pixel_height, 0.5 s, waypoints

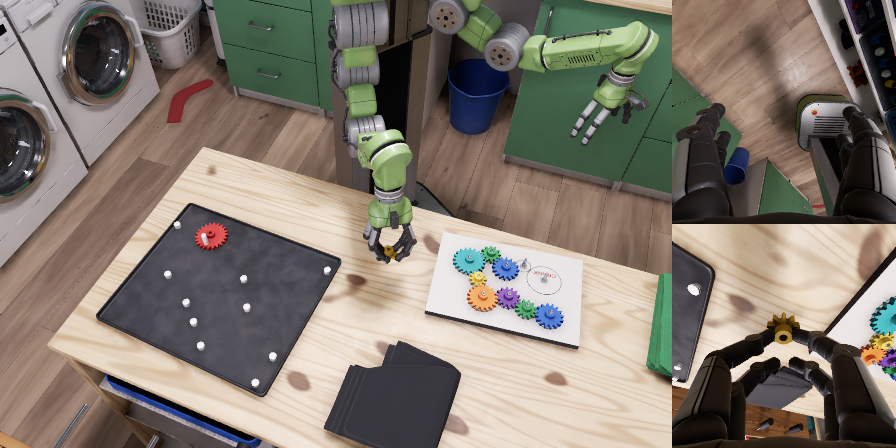R 79 1040 749, 4 97 -25, 99 1 16, 17, tips 18 -17 146, 18 16 146, -18 13 145, -18 -12 145. L 654 1051 1150, 0 100 0, -85 0 -52, 126, tips 18 74 147, 18 -74 147, -18 -74 147, -18 74 147. Base. Camera 1148, -3 78 62, 100 4 0

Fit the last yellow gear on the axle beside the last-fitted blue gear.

R482245109500446499485t500502500i500496499m500500500r500500500 L600125097500500500500 B500500500
